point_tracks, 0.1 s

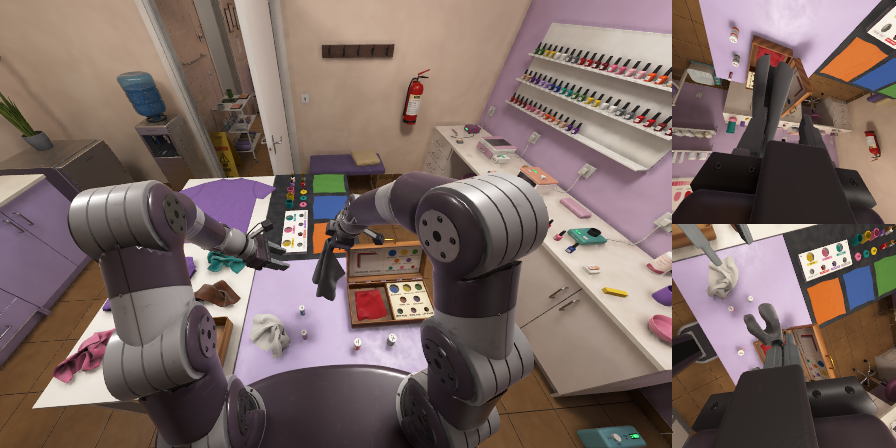R -5 55 680, -27 38 88, 13 -90 42, 6. L -170 111 710, 56 36 75, -31 -74 59, 47. Base. Camera 1856, 0 -71 -71
0: (345.7, 226.6, 0.574)
1: (332.7, 245.0, 0.675)
2: (333.8, 237.1, 0.686)
10: (249.5, 247.5, 0.620)
11: (279.7, 249.4, 0.730)
12: (283.3, 267.1, 0.690)
base: (0.000, 0.000, 0.000)

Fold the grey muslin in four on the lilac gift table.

0: (343.4, 219.3, 0.565)
1: (333.9, 239.0, 0.668)
2: (334.3, 232.8, 0.677)
10: (249.6, 257.8, 0.637)
11: (280.2, 256.0, 0.745)
12: (285.5, 272.7, 0.705)
